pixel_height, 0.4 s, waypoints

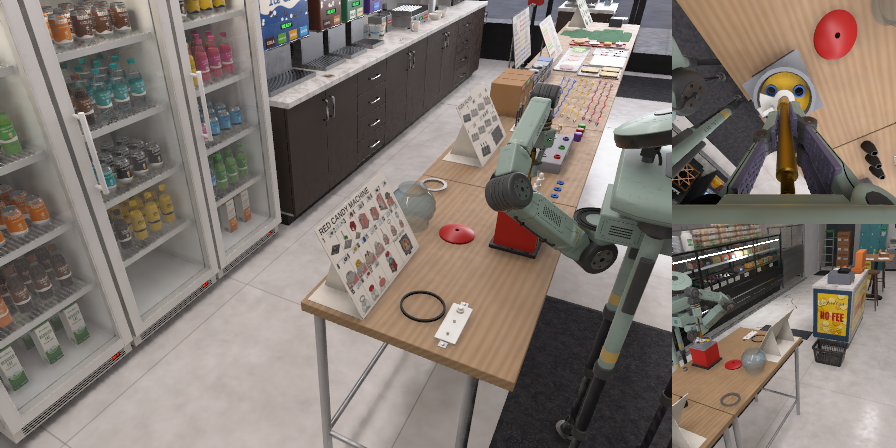R 604 716 1440, 0 100 1, -50 -1 87, 12. Base. Camera 998, -2 53 85, 100 3 0

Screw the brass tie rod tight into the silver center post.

R530171275501500501488 B499500500
